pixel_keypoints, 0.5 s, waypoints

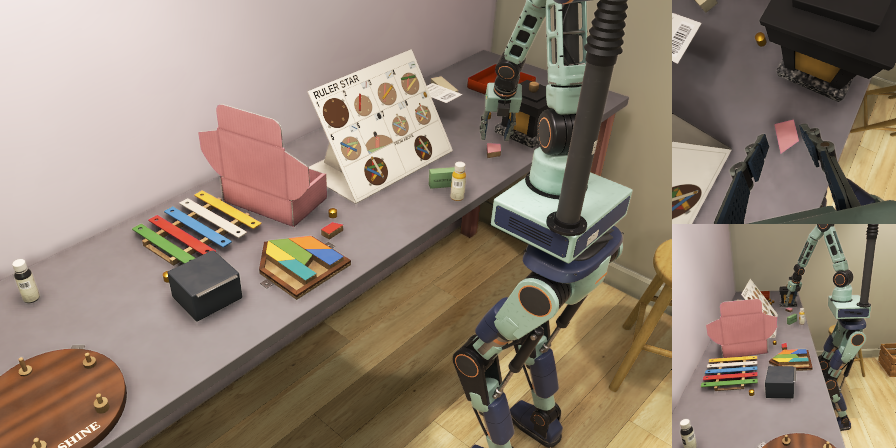R 483 -275 2141, 5 55 83, 99 6 -10, 57. Base. Camera 1124, -2 -81 -59

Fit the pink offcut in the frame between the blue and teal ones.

R662336512645375512669377511 B500500500
